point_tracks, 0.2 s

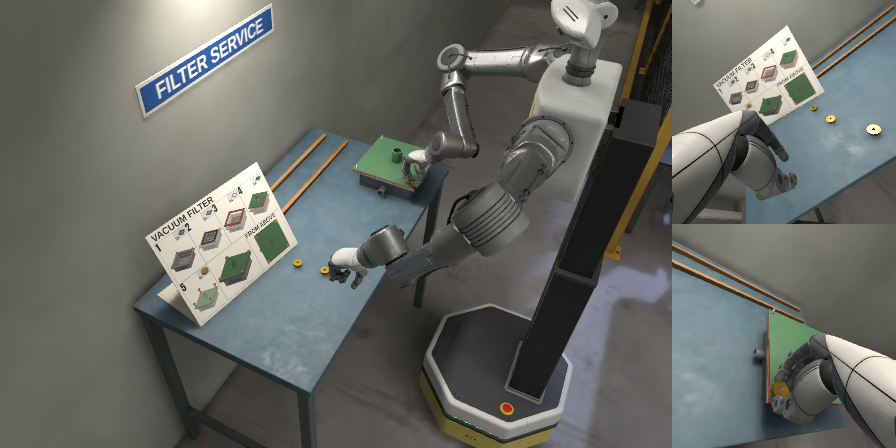R 263 -145 1853, 0 74 68, -57 -56 61, 19, tips 16 33 134, 26 67 135, 6 68 135, -12 46 60. L 31 152 1424, 0 73 68, 88 32 -35, 9, tips 16 -33 134, 16 -69 135, 7 -47 80, -11 -44 71. Base. Camera 1250, 0 -74 -68
0: (415.4, 151.7, 1.772)
1: (415.5, 183.5, 1.841)
2: (408.1, 177.8, 1.865)
3: (0.016, 0.033, 0.134)
4: (0.026, 0.067, 0.135)
5: (0.006, 0.068, 0.135)
6: (-0.012, 0.046, 0.060)
10: (347.2, 248.6, 1.342)
11: (351.6, 282.5, 1.419)
12: (341.7, 278.6, 1.429)
13: (0.016, -0.033, 0.134)
14: (0.016, -0.069, 0.135)
15: (0.007, -0.047, 0.080)
16: (-0.011, -0.044, 0.071)
base: (0.000, 0.000, 0.000)

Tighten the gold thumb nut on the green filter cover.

0: (415.5, 151.4, 1.772)
1: (414.5, 182.3, 1.845)
2: (409.5, 178.4, 1.861)
3: (0.016, 0.034, 0.134)
10: (347.2, 248.7, 1.342)
11: (351.6, 282.6, 1.419)
12: (341.7, 278.6, 1.429)
13: (0.015, -0.033, 0.134)
15: (0.007, -0.048, 0.080)
